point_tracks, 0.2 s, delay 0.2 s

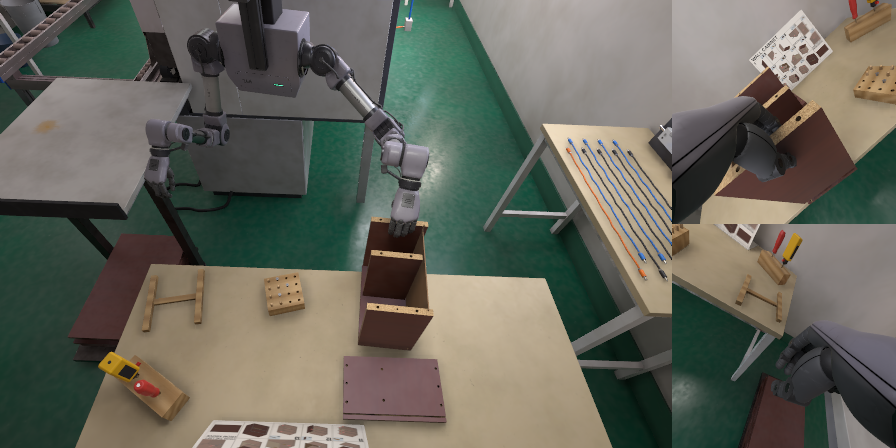R -618 -122 1261, -2 61 79, -18 78 -60, 17, tips 15 31 124, 22 63 125, 5 63 125, -11 40 66, -27 37 59. L 178 14 1042, -5 63 77, 21 -75 63, 11, tips 16 -33 124, 21 -59 126, 5 -58 125, -12 -56 121, -30 -55 108. Base. Camera 1855, 3 -61 -79
0: (156.4, 166.6, 1.166)
1: (171.5, 186.9, 1.272)
2: (166.8, 194.0, 1.250)
3: (0.015, 0.031, 0.124)
4: (0.022, 0.063, 0.125)
5: (0.005, 0.063, 0.125)
6: (-0.011, 0.040, 0.066)
7: (-0.027, 0.037, 0.059)
10: (400.4, 200.9, 0.949)
11: (393.1, 223.7, 1.052)
12: (392.1, 231.4, 1.032)
13: (0.016, -0.033, 0.124)
14: (0.021, -0.059, 0.126)
15: (0.005, -0.058, 0.125)
16: (-0.012, -0.056, 0.121)
17: (-0.030, -0.055, 0.108)
base: (0.000, 0.000, 0.000)

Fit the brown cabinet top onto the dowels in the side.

0: (156.4, 166.7, 1.165)
1: (171.6, 186.9, 1.272)
2: (166.8, 194.1, 1.249)
6: (-0.012, 0.040, 0.065)
10: (400.1, 201.4, 0.951)
11: (392.9, 225.7, 1.050)
12: (392.3, 230.6, 1.037)
13: (0.024, -0.085, 0.090)
14: (0.019, -0.023, 0.104)
15: (0.005, -0.045, 0.119)
16: (-0.012, -0.047, 0.117)
17: (-0.031, -0.054, 0.108)
